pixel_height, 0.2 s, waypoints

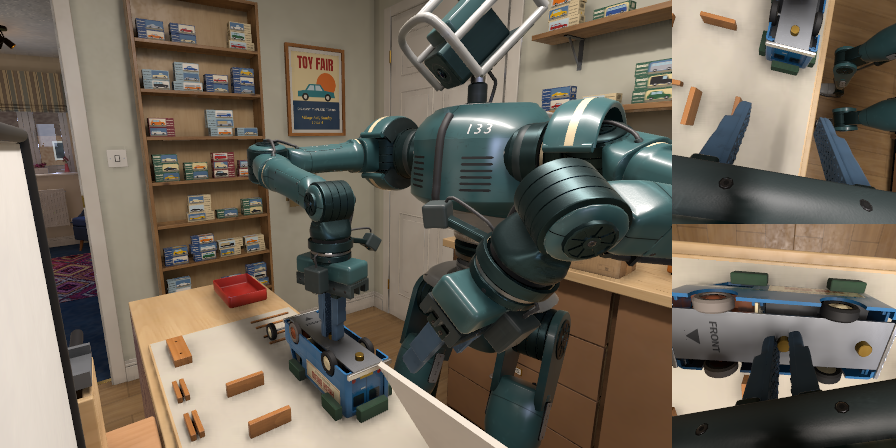R -12 294 562, 0 100 0, 76 0 -64, 11. L 107 224 379, -32 82 47, 84 1 54, 60. Base. Camera 390, 0 21 98, 100 2 0

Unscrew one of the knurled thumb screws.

R332329096500444500489 L437348166 B500500500
